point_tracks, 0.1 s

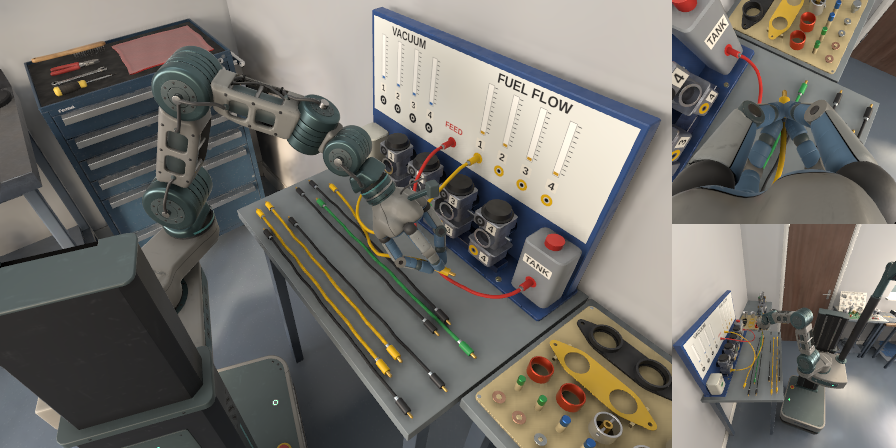R 184 67 823, 62 74 24, -78 62 10, 5, tips 0 -9 160, 10 0 160, 0 15 158, -15 0 158. Base. Camera 800, -7 -72 -70
0: (395.2, 210.8, 0.793)
1: (438.5, 254.7, 0.821)
2: (427.8, 262.9, 0.824)
3: (0.000, -0.009, 0.160)
4: (0.010, 0.000, 0.160)
5: (0.000, 0.015, 0.158)
6: (-0.015, 0.000, 0.158)
base: (0.000, 0.000, 0.000)

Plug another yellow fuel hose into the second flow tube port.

0: (386.4, 193.4, 0.774)
1: (428.8, 233.7, 0.820)
2: (421.4, 241.3, 0.820)
3: (0.000, 0.002, 0.154)
4: (-0.004, 0.000, 0.153)
5: (0.000, 0.006, 0.153)
6: (-0.006, 0.000, 0.153)
